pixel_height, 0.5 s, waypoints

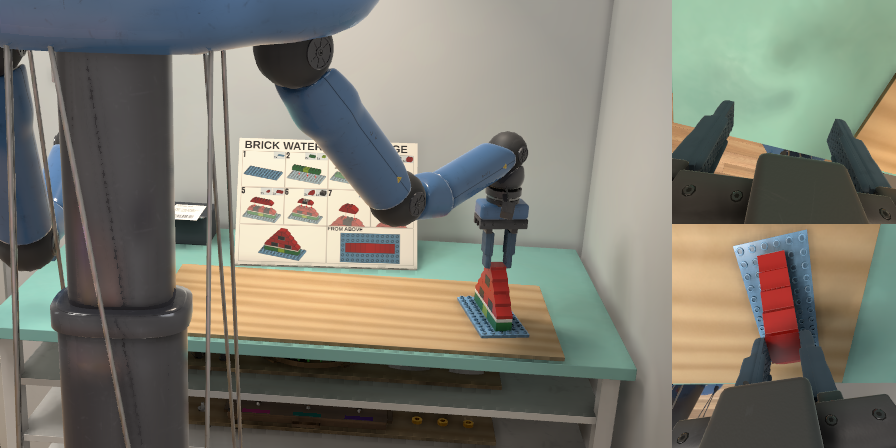R 344 634 1744, 0 100 0, 99 0 12, 31. L -482 654 1750, 0 100 0, 100 0 4, 94. Base. Camera 767, 1 31 95, 100 -4 0

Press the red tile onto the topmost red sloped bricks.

R496259134500500500523 L080253112 B500500500
